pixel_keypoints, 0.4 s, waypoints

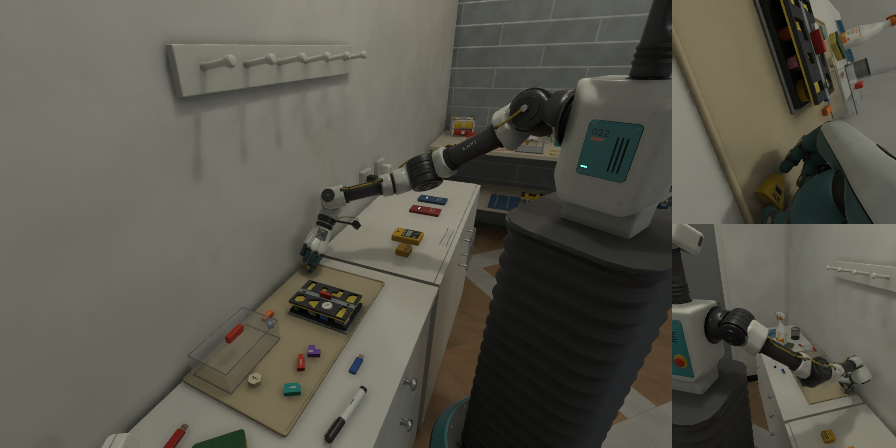R -84 142 1159, -40 80 45, -9 45 -89, 23, tips 15 20 124, 15 74 125, 6 43 74, -10 40 66, -21 39 60. Base. Camera 1487, -3 -89 -45

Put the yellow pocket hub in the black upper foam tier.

R488520500476557496474564504t500504500i500495500m500500500r500500500l500500499 B500500500
